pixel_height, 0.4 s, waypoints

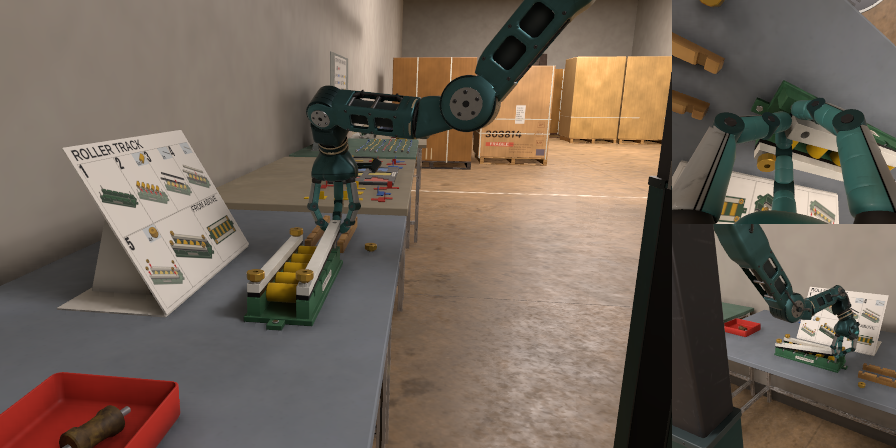R 1 266 1100, 2 99 -10, -16 -10 -98, 7, tips 0 -1 145, 15 9 153, -15 8 152. Base. Camera 349, 0 23 97, 100 0 0

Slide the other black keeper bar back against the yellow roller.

R335226079498500501498t500503499i469486479m529487480 B500500500
